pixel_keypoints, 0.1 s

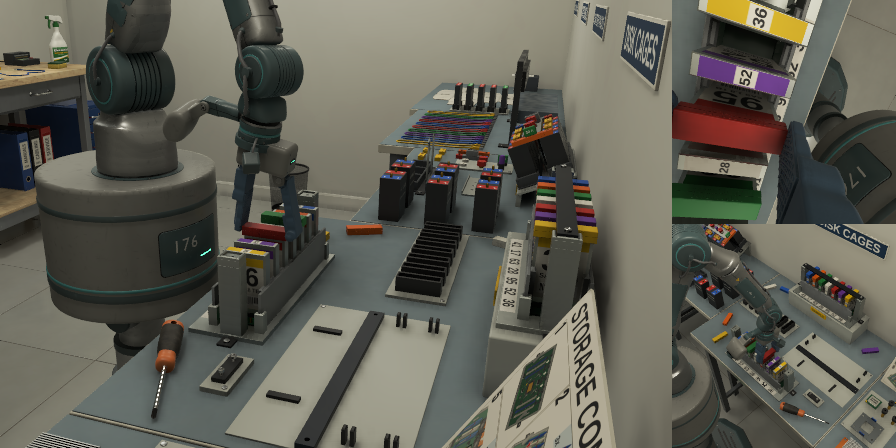R -147 -3 1050, -20 88 43, -93 -31 19, 74. Base. Camera 1343, 2 -94 -34

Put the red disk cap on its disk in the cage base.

R419403504432517505386494503
